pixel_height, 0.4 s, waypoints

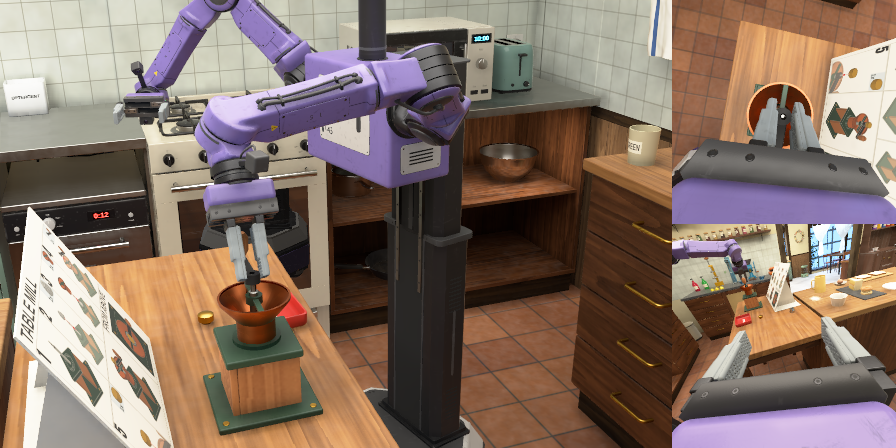R -476 408 1768, 7 7 -99, -100 -1 -7, 94. L -126 441 958, 17 85 -50, -95 0 -32, 21. Base. Camera 650, -1 36 93, 100 2 0

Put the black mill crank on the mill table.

R138116242 L250254232500500500479 B500500500
